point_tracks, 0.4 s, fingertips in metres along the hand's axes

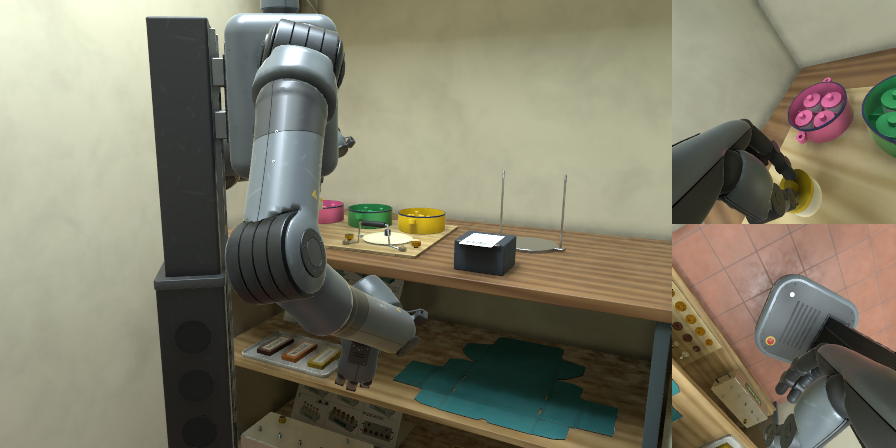R 52 261 1116, 1 15 99, -23 96 -14, 35, tips 17 21 124, 26 72 125, 6 73 124, -15 73 121. L -66 -91 1716, 1 98 21, 44 18 -88, 0, tips 16 -34 123, 24 -57 125, 6 -44 66, -13 -41 58. Base. Camera 1244, -1 -98 -21
0: (364.5, 364.2, 0.997)
1: (365.1, 344.4, 1.120)
2: (358.7, 372.7, 1.112)
3 thumb: (0.017, 0.021, 0.124)
4 index: (0.026, 0.072, 0.125)
5 middle: (0.006, 0.073, 0.124)
6 ring: (-0.015, 0.073, 0.121)
10: (312.1, 151.8, 1.691)
11: (314.3, 192.9, 1.707)
12: (311.5, 191.9, 1.725)
13 thumb: (0.016, -0.034, 0.123)
14 index: (0.024, -0.057, 0.125)
15 middle: (0.006, -0.044, 0.066)
16 ring: (-0.013, -0.041, 0.058)
base: (0.000, 0.000, 0.000)

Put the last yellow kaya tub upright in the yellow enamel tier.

0: (364.6, 364.2, 0.998)
1: (365.1, 344.4, 1.120)
2: (358.8, 372.6, 1.112)
10: (346.2, 150.9, 1.701)
11: (347.9, 191.8, 1.718)
12: (345.1, 190.8, 1.736)
13 thumb: (0.019, -0.043, 0.121)
14 index: (0.023, -0.048, 0.121)
15 middle: (0.006, -0.045, 0.064)
16 ring: (-0.013, -0.042, 0.057)
base: (0.000, 0.000, 0.001)
